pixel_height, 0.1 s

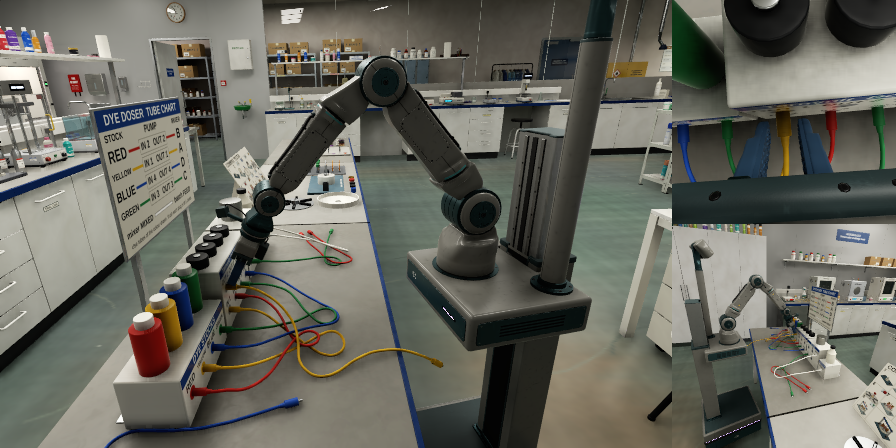R -263 457 863, -46 89 0, 1 0 100, 25. Base. Camera 599, -1 35 94, 100 3 0

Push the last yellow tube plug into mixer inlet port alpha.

R243274150500517498500 B500500500
